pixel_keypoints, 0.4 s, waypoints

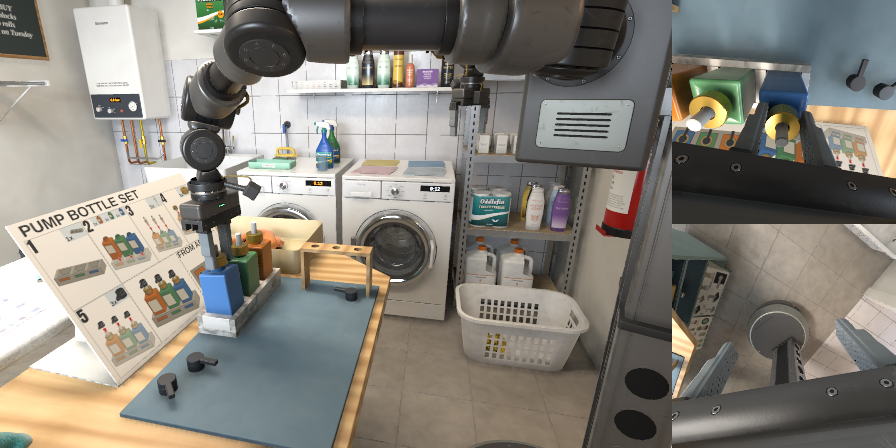R 396 -280 1198, 2 95 32, 86 -18 48, 110. L -223 66 762, 5 95 31, -39 30 -87, 36. Base. Camera 453, -1 -95 -32

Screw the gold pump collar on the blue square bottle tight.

R633297501614362501645358501 L373460504370553530395549477 B500500500
